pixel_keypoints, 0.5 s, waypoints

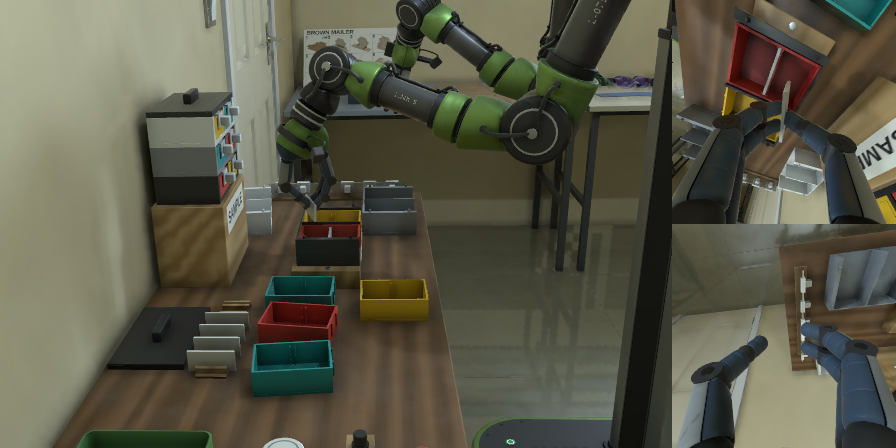R 131 -279 1674, -22 91 35, -7 34 -94, 36, tips 0 -27 145, 12 26 147, -12 26 147. L -47 -42 1288, 9 88 47, -95 21 -21, 0, tips 0 7 143, 12 -8 146, -12 -8 146. Base. Camera 542, -3 -94 -35

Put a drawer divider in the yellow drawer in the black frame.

R568242500555316498555322502t500501500i500500500m500500500 L484370549489460548499459543t500473482i500523487m500523487 B500500500
